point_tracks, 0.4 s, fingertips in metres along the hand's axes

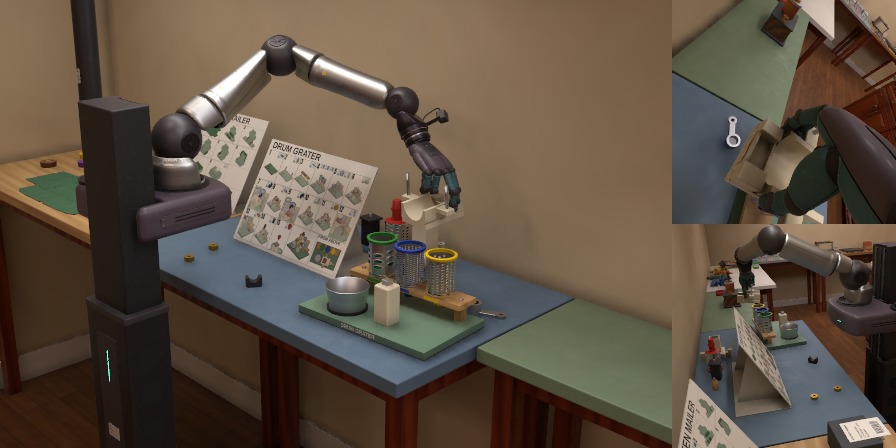R 231 -52 2084, 0 95 33, 60 26 -76, 74, tips 15 3 125, 24 92 125, 6 92 125, -10 42 56, -22 42 51. Base. Camera 1759, 0 -95 -32
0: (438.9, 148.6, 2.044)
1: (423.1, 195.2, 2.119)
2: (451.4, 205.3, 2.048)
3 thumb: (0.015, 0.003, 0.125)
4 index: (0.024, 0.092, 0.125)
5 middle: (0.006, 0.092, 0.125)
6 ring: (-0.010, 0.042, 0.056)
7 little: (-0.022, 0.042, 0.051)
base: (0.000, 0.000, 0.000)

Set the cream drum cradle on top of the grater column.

0: (427.6, 153.1, 2.002)
1: (419.1, 200.6, 2.076)
2: (432.6, 211.0, 2.005)
3 thumb: (0.016, 0.035, 0.121)
4 index: (0.022, 0.077, 0.126)
5 middle: (0.006, 0.075, 0.123)
6 ring: (-0.011, 0.042, 0.057)
